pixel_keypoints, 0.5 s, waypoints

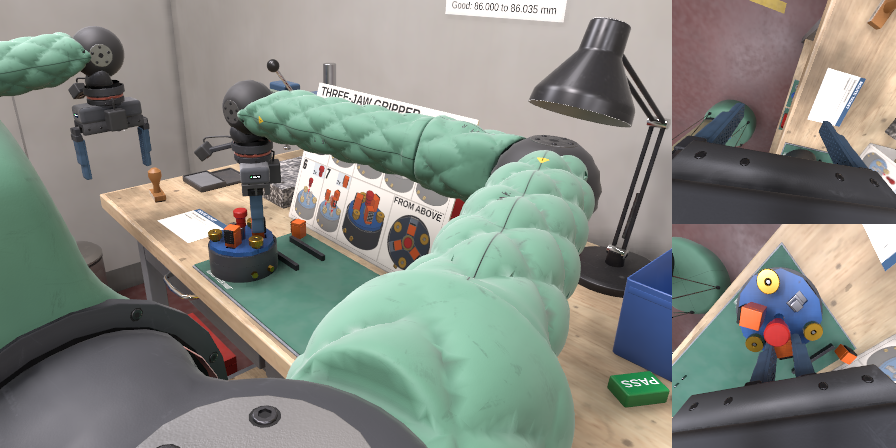R -142 -3 1005, 0 91 42, -18 -41 90, 21. L -417 -112 1064, 1 91 42, 74 -28 61, 105. Camera 508, 0 -91 -41

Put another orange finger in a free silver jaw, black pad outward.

R417401501422506494421487507 L271318500
